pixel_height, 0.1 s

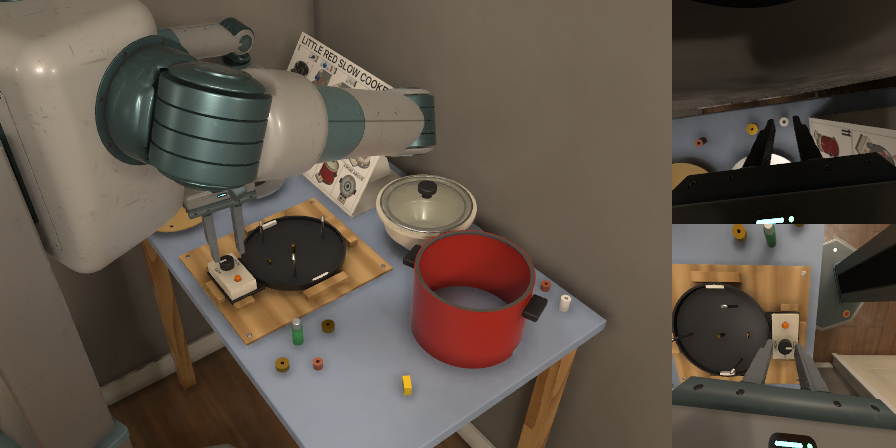R -229 863 962, 0 100 0, -89 0 -46, 40. L -269 900 1491, -8 99 11, 82 0 58, 33. Base. Camera 961, -1 64 77, 100 2 0

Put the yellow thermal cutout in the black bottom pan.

R246255112500506500500 L239124062500500500500 B500500500
